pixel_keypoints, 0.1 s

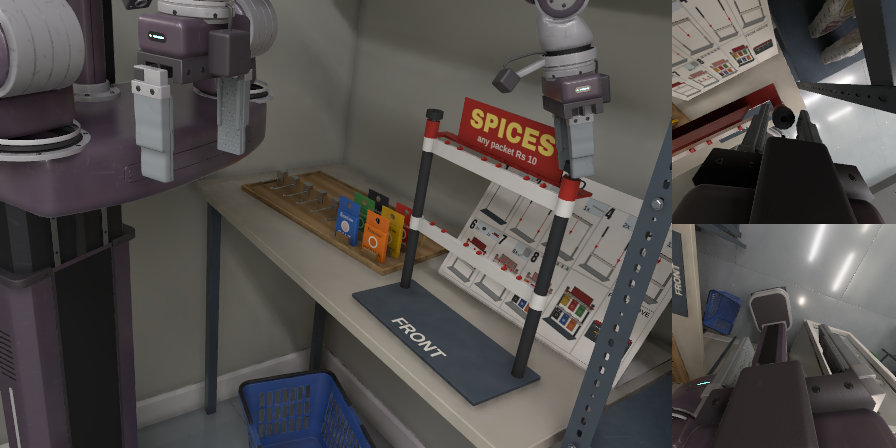R -130 -68 563, -9 91 41, -47 33 -82, 94. L 329 -83 826, 19 93 31, -4 32 -95, 41. Base. Camera 601, 10 -91 -41

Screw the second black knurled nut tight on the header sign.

L730278501753413502721405499 B500500500
